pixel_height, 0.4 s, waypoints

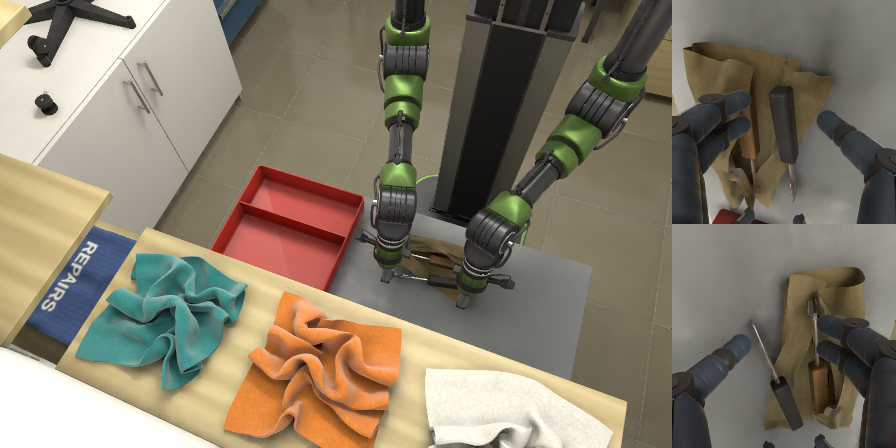R 58 1124 511, 13 97 21, 36 -24 90, 53, tips 0 -36 145, 12 34 147, -12 34 147. L 220 1122 444, 6 97 23, -38 24 -89, 53, tips 0 36 145, 12 -35 147, -12 -35 147. Base. Camera 1183, -7 88 48, 100 8 0

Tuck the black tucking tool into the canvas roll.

R395258065503500499558t500467500i500529500m500532500 L466282068502500499556t500530501i500471500m500468500 B500500500
